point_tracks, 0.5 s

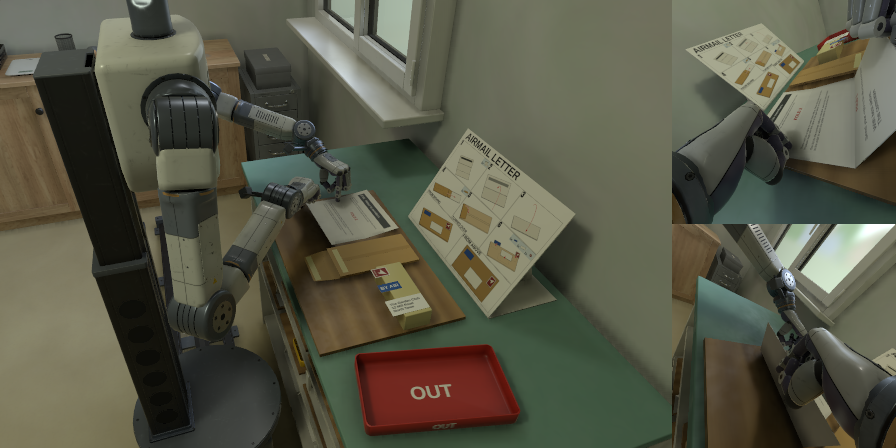R -93 -50 1354, 10 49 87, 26 -85 45, 0, tips 21 44 80, 17 49 125, 6 44 75, -10 40 66, -22 39 60. L 5 -78 1500, 15 96 26, -81 -3 59, 0, tips 21 -44 80, 17 -48 125, 6 -43 75, -10 -40 66, -22 -39 59. Base. Camera 854, 2 -80 -60
0: (292.8, 179.8, 1.250)
1: (299.5, 207.8, 1.349)
2: (301.6, 201.6, 1.358)
3: (0.021, 0.044, 0.080)
4: (0.017, 0.049, 0.125)
5: (0.006, 0.044, 0.075)
6: (-0.010, 0.040, 0.066)
7: (-0.022, 0.039, 0.060)
10: (330.6, 157.5, 1.470)
11: (333.9, 196.9, 1.506)
12: (339.3, 196.9, 1.495)
13: (0.021, -0.044, 0.080)
14: (0.017, -0.048, 0.125)
15: (0.006, -0.043, 0.075)
16: (-0.010, -0.040, 0.066)
17: (-0.022, -0.039, 0.059)
base: (0.000, 0.000, 0.000)

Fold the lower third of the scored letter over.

0: (318.8, 175.2, 1.268)
1: (323.5, 203.2, 1.367)
2: (325.5, 197.1, 1.376)
4: (0.017, 0.051, 0.126)
5: (0.006, 0.044, 0.074)
10: (330.4, 159.6, 1.473)
11: (333.3, 198.8, 1.510)
12: (338.7, 198.9, 1.499)
13: (0.021, -0.045, 0.081)
14: (0.017, -0.047, 0.125)
16: (-0.010, -0.040, 0.067)
